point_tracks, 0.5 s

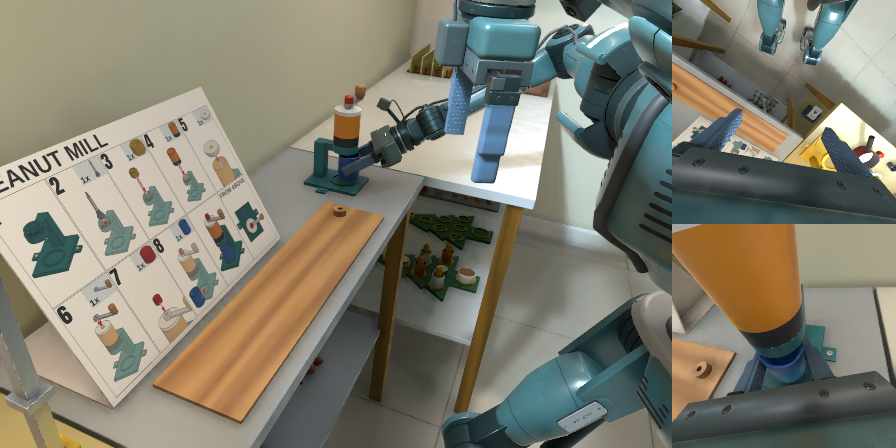R 26 -135 1141, -88 41 23, -2 -51 86, 47. L 132 -80 498, -5 86 52, 1 52 -86, 110. Base. Camera 523, 5 -86 -52
0: (394.5, 140.0, 1.114)
1: (347.1, 169.8, 1.112)
2: (345.9, 157.6, 1.169)
10: (493.6, 13.4, 0.436)
11: (485.4, 170.7, 0.442)
12: (453.8, 120.4, 0.554)
base: (0.000, 0.000, 0.000)

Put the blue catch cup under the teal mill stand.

0: (388.9, 144.3, 1.119)
1: (341.6, 173.4, 1.120)
2: (340.8, 162.1, 1.172)
10: (493.7, 13.4, 0.436)
11: (485.5, 170.7, 0.442)
12: (453.9, 120.4, 0.554)
